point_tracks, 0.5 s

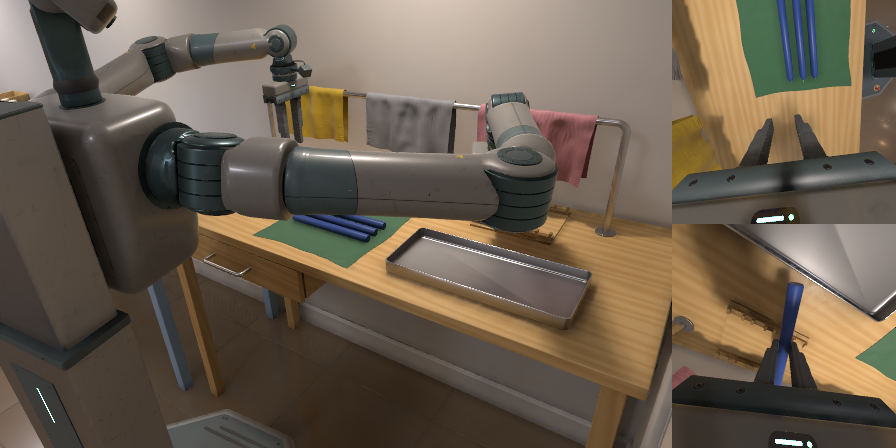R 379 -49 1154, 18 66 73, -96 -7 29, 20. L -118 -226 1347, 8 88 48, -60 42 -68, 40. Base. Camera 1419, -8 -87 -48
0: (501.0, 163.8, 1.066)
1: (506.4, 202.7, 1.148)
2: (488.4, 201.7, 1.159)
10: (286.3, 96.0, 1.289)
11: (284.3, 143.4, 1.326)
12: (298.8, 136.6, 1.367)
base: (0.000, 0.000, 0.000)

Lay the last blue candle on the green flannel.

0: (451.1, 163.6, 1.092)
1: (451.7, 200.6, 1.183)
2: (437.2, 202.1, 1.181)
10: (286.3, 96.0, 1.289)
11: (284.4, 143.5, 1.326)
12: (298.9, 136.6, 1.367)
